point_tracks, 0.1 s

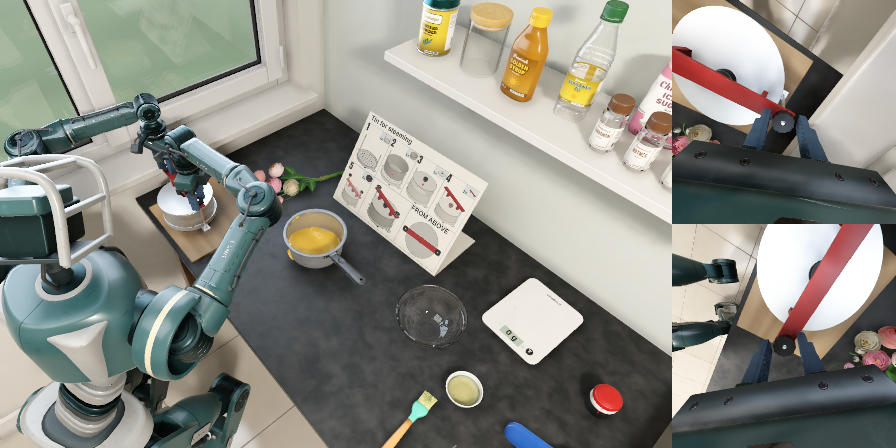R -385 -65 1327, -1 67 74, 12 -73 67, 36. L -506 -170 1422, -1 67 74, -84 -40 36, 36. Base. Camera 1091, 1 -67 -75
0: (187.7, 167.1, 1.239)
1: (193.9, 206.9, 1.309)
2: (200.2, 192.8, 1.346)
10: (154.8, 133.6, 1.333)
11: (159.1, 162.8, 1.432)
12: (172.6, 169.6, 1.412)
base: (0.000, 0.000, 0.000)

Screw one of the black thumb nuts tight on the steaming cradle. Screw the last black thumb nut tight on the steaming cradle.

0: (187.5, 167.1, 1.239)
1: (199.1, 206.4, 1.310)
2: (195.1, 193.3, 1.345)
10: (154.8, 133.7, 1.332)
11: (156.5, 166.0, 1.422)
12: (175.2, 166.7, 1.420)
